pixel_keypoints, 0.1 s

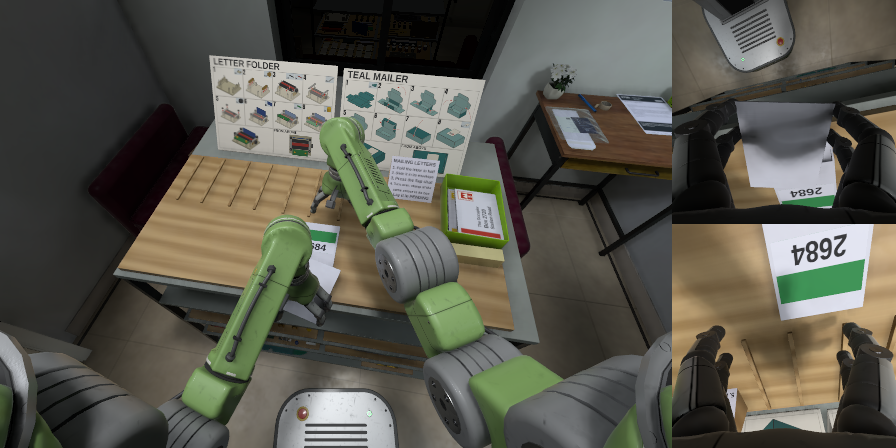R 13 -36 804, 0 57 82, -95 -25 17, 126, tips 18 -74 147, 18 74 146, -18 74 147, -18 -74 147. L -83 188 673, -1 63 78, -92 -31 24, 100, tips 18 58 147, 18 -57 147, -18 -57 147, -18 58 147. Base. Head 0 55. Camera 720, 0 -57 -82

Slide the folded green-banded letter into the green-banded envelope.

R504435499t500500500i500500500m500500499r500500500 L459582500444607497484632503t500495501i500509501m500510501r500488501 B480485553
